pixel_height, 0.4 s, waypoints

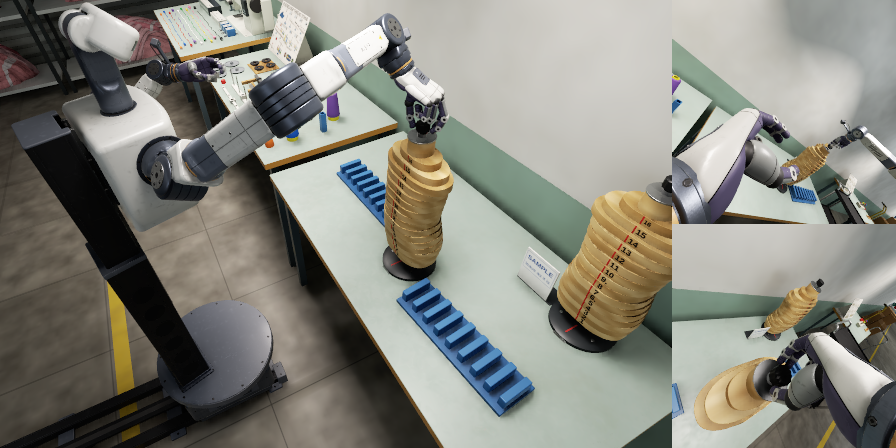R 180 505 862, 0 100 -1, 90 0 -43, 36, tips 15 22 124, 24 72 125, 6 73 125, -10 40 64, -22 39 57. L -429 522 1279, 65 -1 -76, -76 8 -65, 44, tips 15 -17 125, 23 -76 126, 6 -77 125, -10 -40 66, -21 -39 59. Base. Camera 998, -4 69 72, 100 6 0

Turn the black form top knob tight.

R422123493501403500499t500501500i500499500m500500500r500500501l501500503 L211071476500500500501t500500500i500500500m500500500r500500500l501500499 B499500500
